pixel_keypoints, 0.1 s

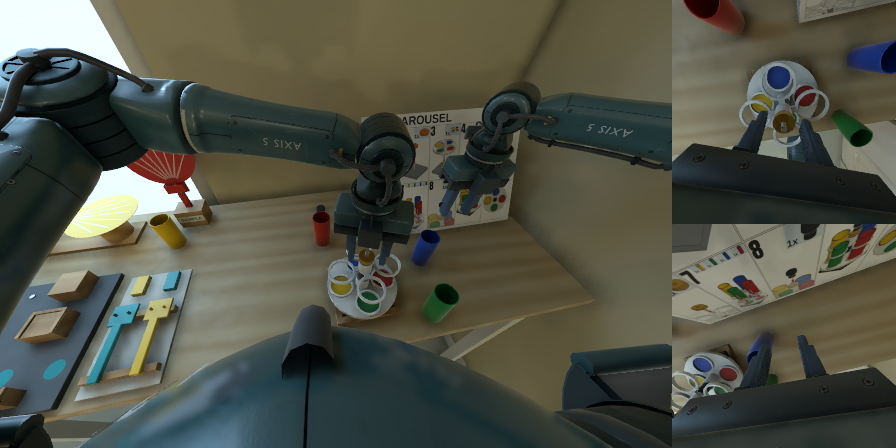R 261 -33 490, -1 68 74, 100 -6 7, 38. L 57 56 408, 1 68 73, 97 15 -16, 45. Base. Head -5 47. Camera 471, 0 -68 -73

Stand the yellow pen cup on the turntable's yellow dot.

L537468489 E501500
